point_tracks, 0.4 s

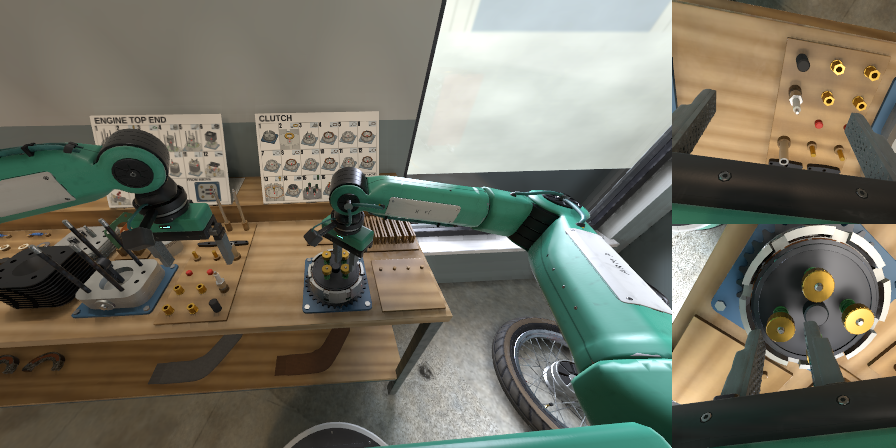R 23 94 561, 0 75 66, -78 -41 47, 34. L -276 69 449, 0 75 66, -100 3 -4, 110. Base. Camera 547, 0 -76 -65
0: (346.0, 224.8, 0.482)
1: (353.1, 266.1, 0.548)
2: (336.0, 255.6, 0.573)
10: (167.8, 210.2, 0.370)
11: (164.1, 258.8, 0.446)
12: (230.2, 256.2, 0.451)
base: (0.000, 0.000, 0.000)

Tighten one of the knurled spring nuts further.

0: (346.8, 228.7, 0.487)
1: (355.3, 262.0, 0.570)
2: (334.8, 265.7, 0.561)
10: (167.9, 210.2, 0.370)
11: (164.1, 258.8, 0.446)
12: (230.2, 256.2, 0.451)
